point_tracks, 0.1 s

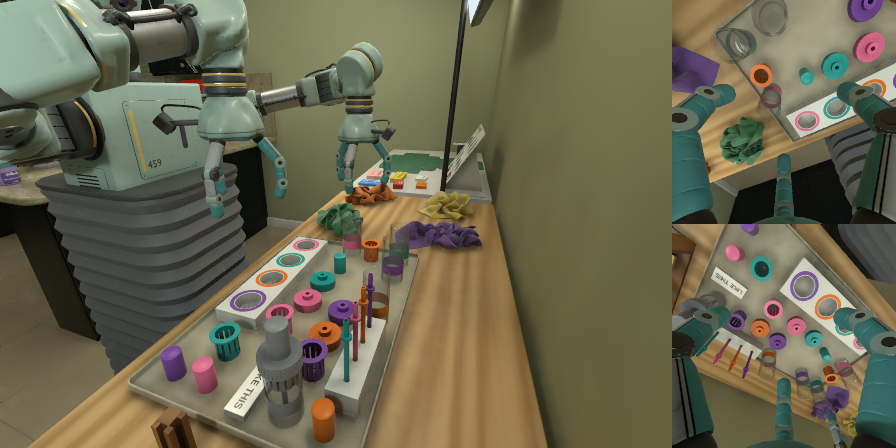R -156 -48 509, 1 92 39, 23 -39 89, 111, tips 0 -66 147, 54 31 147, -54 31 147. L 54 -104 736, 2 92 39, -37 37 -85, 109, tips 0 65 147, 53 -31 147, -53 -31 147. Base. Camera 431, -2 -92 -39
0: (228.8, 116.1, 0.462)
1: (216.9, 207.0, 0.451)
2: (257.5, 182.7, 0.568)
3: (0.000, -0.066, 0.147)
4: (0.054, 0.031, 0.147)
5: (-0.054, 0.031, 0.147)
10: (358.0, 126.1, 0.689)
11: (348.7, 186.4, 0.681)
12: (365.3, 172.7, 0.791)
13: (0.000, 0.065, 0.147)
14: (0.053, -0.031, 0.147)
15: (-0.053, -0.031, 0.147)
base: (0.000, 0.000, 0.000)

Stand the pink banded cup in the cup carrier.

0: (273.1, 127.0, 0.473)
1: (269.8, 213.9, 0.468)
2: (288.2, 191.8, 0.572)
3: (0.000, -0.059, 0.147)
4: (0.044, 0.025, 0.147)
5: (-0.044, 0.025, 0.147)
10: (354.1, 146.9, 0.745)
11: (346.7, 201.7, 0.744)
12: (360.4, 188.6, 0.840)
13: (0.000, 0.058, 0.147)
14: (0.043, -0.025, 0.147)
15: (-0.043, -0.026, 0.147)
